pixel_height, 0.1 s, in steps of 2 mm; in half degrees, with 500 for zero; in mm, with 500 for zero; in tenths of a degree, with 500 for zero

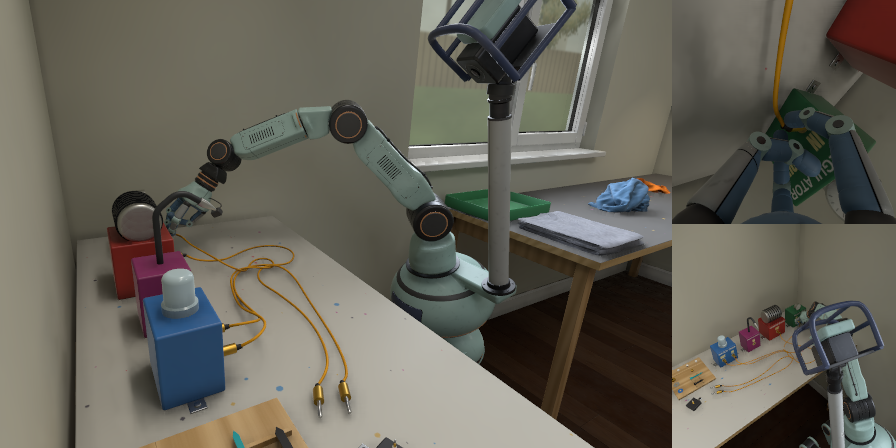R -429 391 1051, -52 80 -29, -70 -60 -39, 21, tips 0 29 102, 13 2 141, -13 3 141. Base. Camera 1243, 1 32 95, 100 -4 0

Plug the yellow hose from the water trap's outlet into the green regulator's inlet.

R171231426500500500513t500500500i510504500m490504501 B500500500
